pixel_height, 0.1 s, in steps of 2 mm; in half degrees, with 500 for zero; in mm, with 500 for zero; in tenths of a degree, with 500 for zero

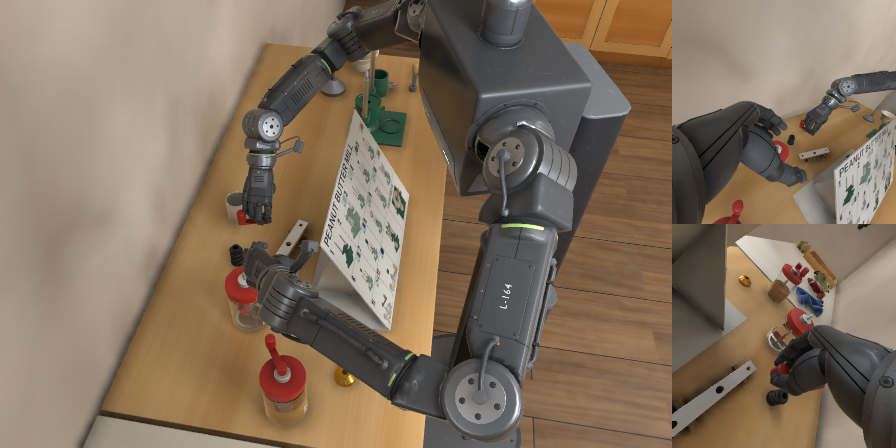R -149 1023 936, 1 100 0, -11 0 -99, 11, tips 13 28 104, 18 50 105, 3 52 106, -10 45 102, -23 47 92. L -91 834 670, 33 64 69, 91 -1 -42, 60, tips 12 -3 105, 18 -75 106, 4 -75 105, -10 -76 102, -23 -77 91. Base. Camera 1972, 0 75 66, 100 0 0

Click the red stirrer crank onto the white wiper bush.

R258232486500500500489t501516494i499491496m501491496l500500500 L280254569500500500499t500500500i500500500m500500500r500500500l500500500 B500500500
